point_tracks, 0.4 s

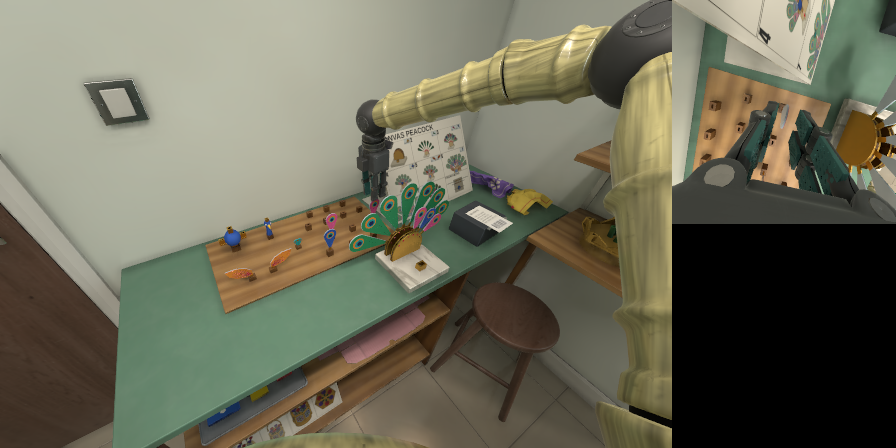R 121 -105 853, 11 73 68, 50 55 -67, 26. Base. Head 0 39. Camera 596, 0 -78 -63
0: (372.7, 155.4, 0.772)
1: (369.2, 186.2, 0.869)
2: (377.9, 193.0, 0.838)
base: (0.000, 0.000, 0.000)
head: (-0.002, 0.679)

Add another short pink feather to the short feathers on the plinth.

0: (372.3, 161.9, 0.784)
1: (368.9, 191.5, 0.881)
2: (377.4, 198.4, 0.850)
